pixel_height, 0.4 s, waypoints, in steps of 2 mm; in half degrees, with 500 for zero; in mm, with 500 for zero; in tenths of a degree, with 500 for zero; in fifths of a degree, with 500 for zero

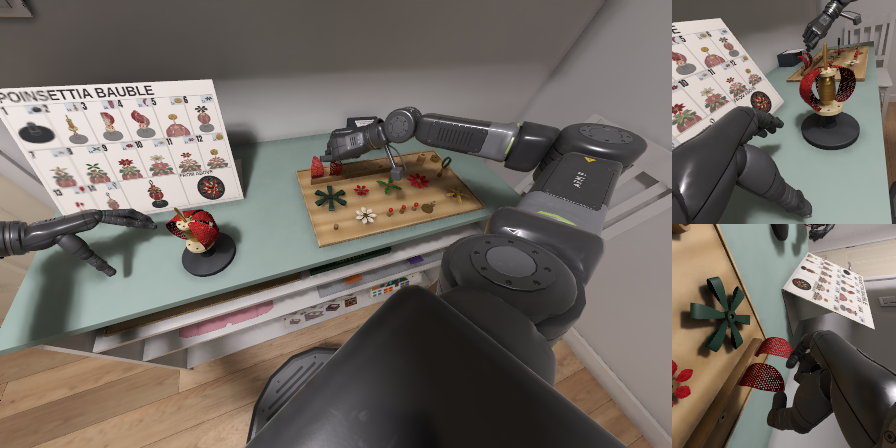R 31 411 546, -20 76 62, -95 0 -31, 20, tips 17 23 107, 17 71 108, 7 44 74, -10 40 66, -22 39 60. L -415 447 249, 53 85 -1, -46 29 -84, 96, tips 15 12 123, 21 -106 124, 4 -106 125, -13 -107 122, -28 -104 102. Base. Head -43 49. Camera 1308, 5 80 60, 100 -7 0

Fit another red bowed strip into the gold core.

R333159441500500500503t500498500i500502500m500500500r500500500l500500499 L130246431 B500500500
